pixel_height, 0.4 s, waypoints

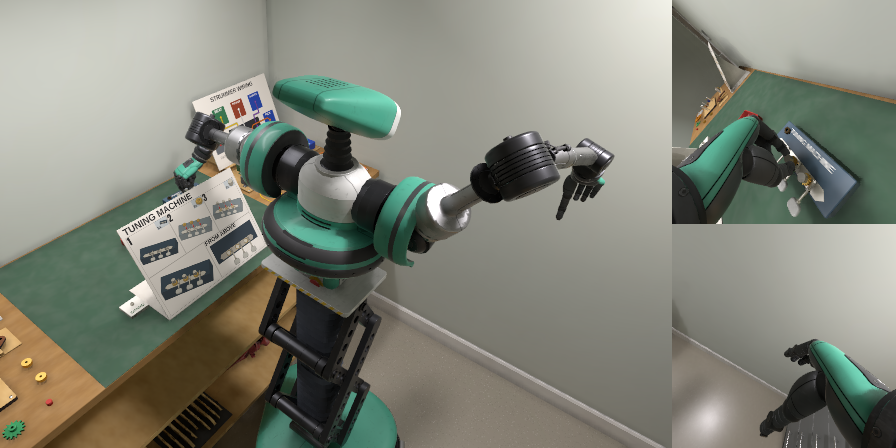R 621 674 956, 0 100 0, 60 0 80, 96, tips 15 -12 123, 21 106 124, 4 106 125, -13 107 122, -28 104 102. L -524 1032 1470, -5 100 -3, 83 6 56, 1, tips 15 -36 124, 16 -59 126, 7 -44 65, -10 -41 58, -22 -41 53. Base. Camera 1092, 3 62 78, 100 -5 0

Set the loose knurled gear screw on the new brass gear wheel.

R565204419 L186189058500507499499t501489497i502512496m500500500r500500500l500500500 B500500500
